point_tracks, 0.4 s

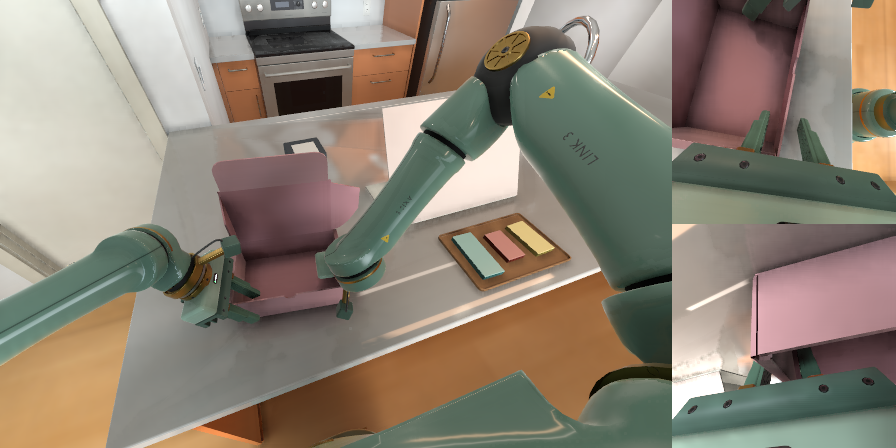R 9 88 588, -10 17 98, -98 13 -12, 30. L -160 154 490, 49 53 69, 18 72 -68, 40. Base. Camera 521, 0 -68 -73
0: (346.0, 260.5, 0.470)
1: (349.6, 260.2, 0.591)
2: (327.8, 263.4, 0.585)
10: (196.3, 280.3, 0.407)
11: (250.2, 319.4, 0.469)
12: (251.6, 290.1, 0.510)
base: (0.000, 0.000, 0.000)

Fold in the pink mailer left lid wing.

0: (345.7, 256.9, 0.465)
1: (351.5, 257.5, 0.586)
2: (325.2, 261.2, 0.579)
10: (198.3, 281.0, 0.409)
11: (252.1, 309.3, 0.486)
12: (252.4, 299.5, 0.499)
